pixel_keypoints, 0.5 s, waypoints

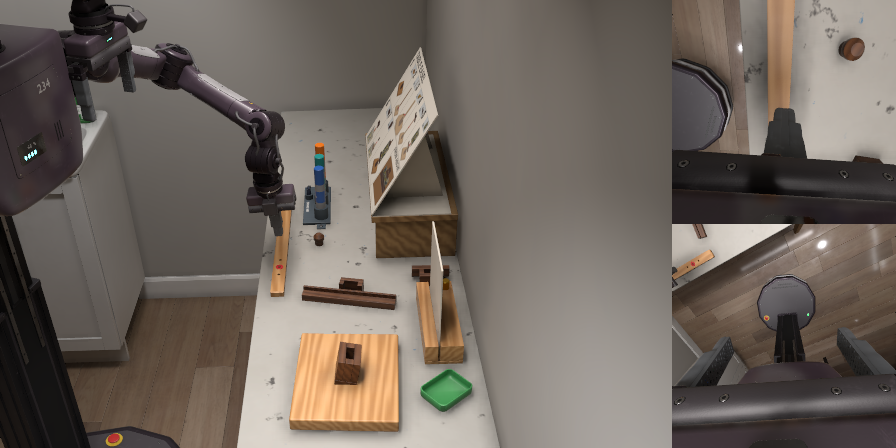R -382 -211 1323, 4 83 55, -34 53 -78, 110. L -142 15 1933, 13 79 59, 99 -7 -11, 0. Base. Camera 1161, -4 -83 -55

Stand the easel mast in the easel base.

R260209501 L439444529460504525428506526 B500500500
